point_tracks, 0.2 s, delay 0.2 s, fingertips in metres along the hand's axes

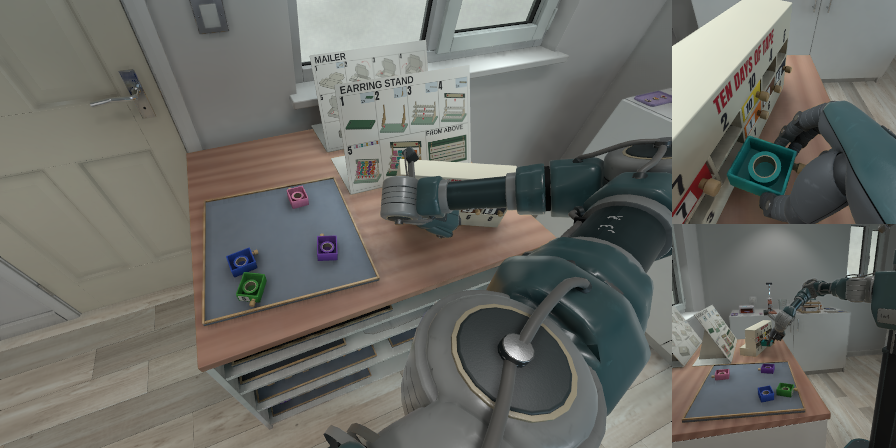R 233 -11 723, 5 20 98, 99 7 -7, 43, tips 15 16 124, 24 74 125, 6 74 125, -10 42 56, -22 42 51. Base. Head -50 48. Camera 1421, 0 -67 -74
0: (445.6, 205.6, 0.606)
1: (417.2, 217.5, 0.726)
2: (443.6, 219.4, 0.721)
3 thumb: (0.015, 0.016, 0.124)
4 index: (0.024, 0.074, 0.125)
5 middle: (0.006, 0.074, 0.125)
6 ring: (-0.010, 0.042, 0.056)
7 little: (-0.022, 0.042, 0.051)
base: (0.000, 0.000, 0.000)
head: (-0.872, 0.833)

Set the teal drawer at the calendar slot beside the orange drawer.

0: (445.0, 202.6, 0.612)
1: (419.9, 215.1, 0.731)
2: (440.0, 216.5, 0.727)
3 thumb: (0.017, 0.038, 0.120)
4 index: (0.023, 0.063, 0.123)
5 middle: (0.006, 0.064, 0.122)
6 ring: (-0.011, 0.043, 0.056)
7 little: (-0.021, 0.041, 0.051)
